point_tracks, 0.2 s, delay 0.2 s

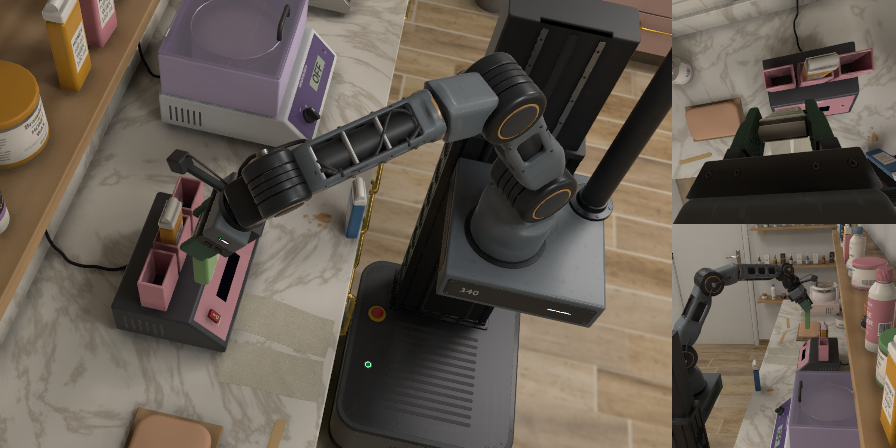R -192 13 1112, -63 33 70, 20 -80 56, 50. Camera 2097, 12 -56 -82
0: (246.5, 202.1, 1.028)
1: (193.3, 251.9, 1.093)
2: (207.8, 212.4, 1.132)

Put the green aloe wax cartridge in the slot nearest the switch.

0: (196.1, 193.9, 1.021)
1: (146.2, 242.3, 1.087)
2: (159.7, 208.1, 1.121)
